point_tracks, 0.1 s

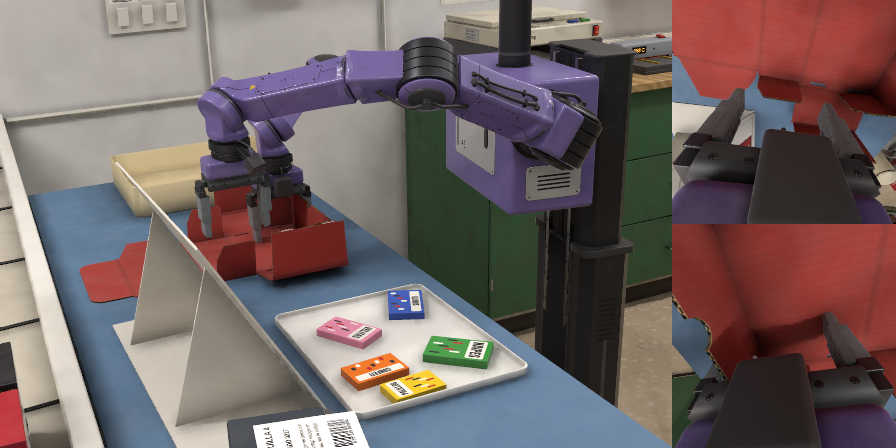R -106 13 1705, 8 95 29, -92 18 -34, 93. L -173 -2 1493, 3 92 39, 92 -18 35, 94. Base. Camera 1481, -5 -94 -34
0: (275.0, 170.5, 1.671)
1: (308.1, 224.2, 1.725)
2: (254.0, 235.0, 1.686)
10: (229.5, 156.1, 1.446)
11: (266.4, 216.1, 1.513)
12: (203.0, 227.9, 1.473)
base: (0.000, 0.000, 0.000)

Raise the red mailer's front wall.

0: (273.0, 175.3, 1.673)
1: (307.8, 227.6, 1.727)
2: (253.8, 240.1, 1.689)
10: (227.5, 157.9, 1.443)
11: (264.0, 218.3, 1.510)
12: (200.7, 229.8, 1.470)
